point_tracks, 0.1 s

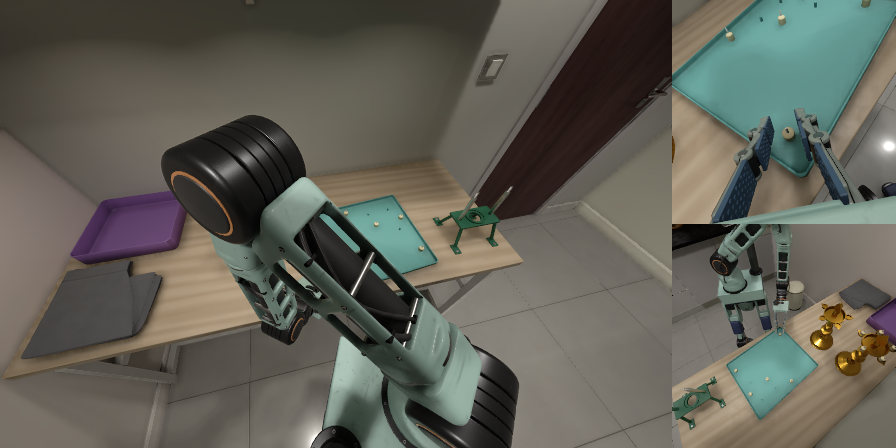R -10 170 720, 35 -12 93, 89 36 -29, 32. Base. Camera 1504, 0 -62 -78
0: (315.9, 290.8, 0.608)
1: (324.8, 272.5, 0.727)
2: (339.0, 279.4, 0.713)
base: (0.000, 0.000, 0.000)

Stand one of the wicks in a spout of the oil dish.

0: (316.2, 292.7, 0.619)
1: (325.0, 274.4, 0.738)
2: (338.9, 281.2, 0.724)
